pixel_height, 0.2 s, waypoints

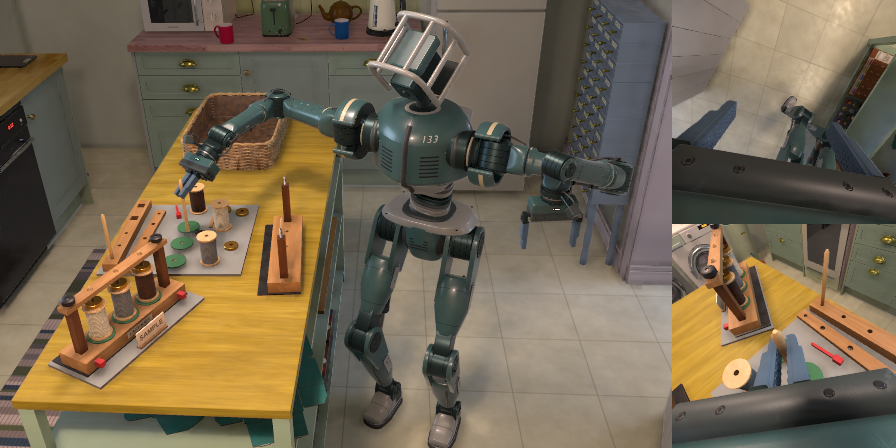R -475 983 1815, -52 53 -67, -80 -1 61, 8. L 496 960 1476, 1 100 -1, -100 1 -2, 110. Base. Camera 1179, -1 52 86, 100 3 0

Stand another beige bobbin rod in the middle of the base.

R206192199499465500492 L547241219
